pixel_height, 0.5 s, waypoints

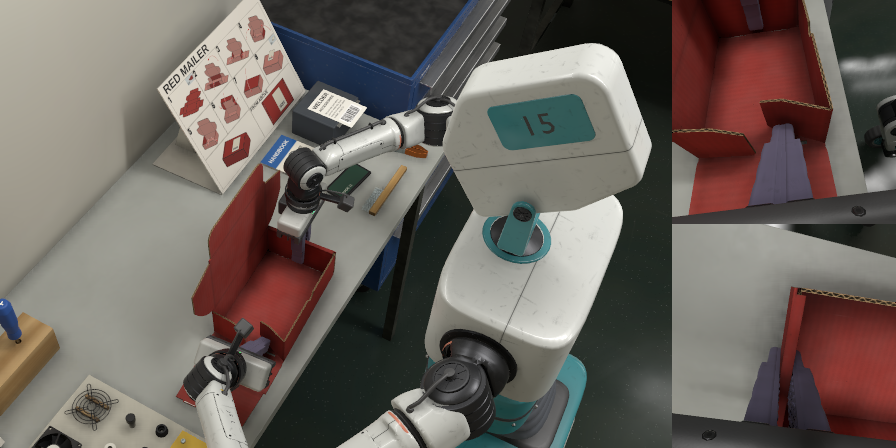R 9 1449 1087, -1 100 0, -41 0 -91, 9. L -57 1446 868, 30 68 67, 92 -1 -40, 0. Base. Camera 1477, 4 78 63, 100 -6 0

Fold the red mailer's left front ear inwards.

R299253028500499500491 L287332032500500500501 B500500500
